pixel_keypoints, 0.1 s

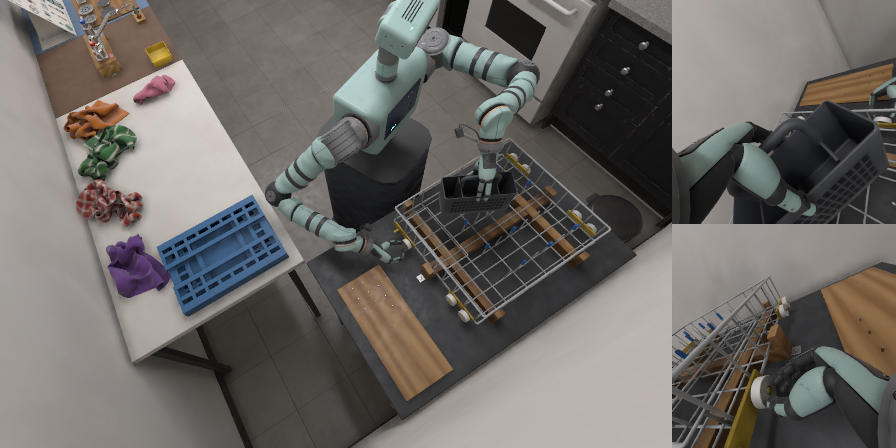R 221 78 1271, 82 -31 47, 42 89 -15, 15, tips 13 26 105, 20 53 105, 5 53 106. L 408 -110 1071, 9 44 89, -2 -90 44, 73, tips 13 3 105, 20 -84 106, 6 -81 106. Base. Camera 2101, -10 -44 -89

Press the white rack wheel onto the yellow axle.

R538550501562522502569540500t500500500i500500501m500500500 L652405499637424496642458503t500483501i499505501m500508500 B500500500
